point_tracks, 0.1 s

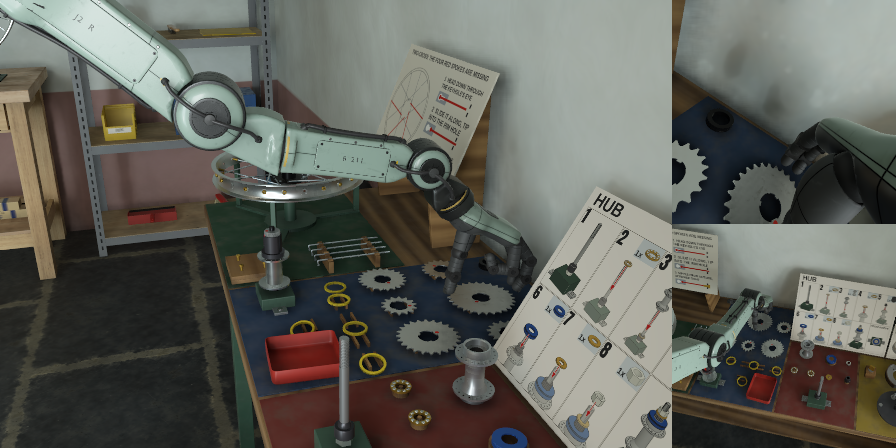R 263 101 1180, 2 93 38, 99 -8 15, 100, tips 17 -9 148, 28 110 150, 5 111 150, -14 49 80. Base. Camera 586, -1 -92 -38
0: (488.9, 217.0, 1.135)
1: (451.5, 283.3, 1.171)
2: (516.4, 277.2, 1.189)
3: (0.017, -0.009, 0.148)
4: (0.028, 0.110, 0.150)
5: (0.005, 0.111, 0.150)
6: (-0.014, 0.049, 0.080)
base: (0.000, 0.000, 0.000)

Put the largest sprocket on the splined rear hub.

0: (488.1, 222.6, 1.138)
1: (451.2, 288.6, 1.175)
2: (515.6, 282.3, 1.192)
3: (0.017, -0.009, 0.149)
